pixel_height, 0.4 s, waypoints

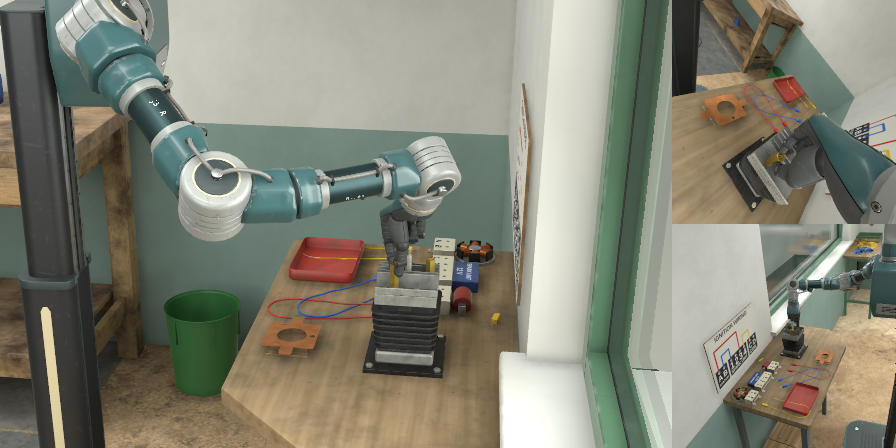R 99 646 1508, 1 100 0, -27 0 96, 5, tips 16 33 124, 16 60 125, 7 45 62, -11 43 56, -22 41 51. Base. Camera 829, 0 36 93, 100 0 0

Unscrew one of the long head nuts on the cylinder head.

R395263183501609500503t501497500i500502500m500500500r500500500l501500501 B500500500
